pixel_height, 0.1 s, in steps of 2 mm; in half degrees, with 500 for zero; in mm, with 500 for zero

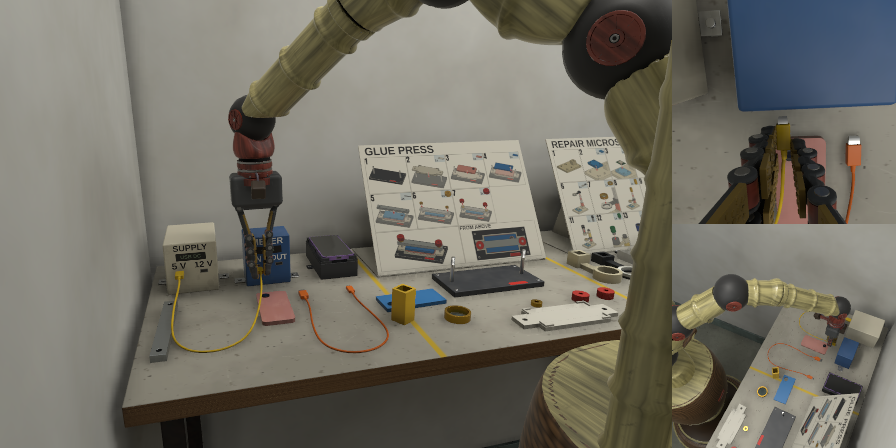R -147 332 866, 1 100 0, 97 0 26, 11. Camera 1235, 0 28 96, 100 0 0

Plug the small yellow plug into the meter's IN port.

R259263452501500500489
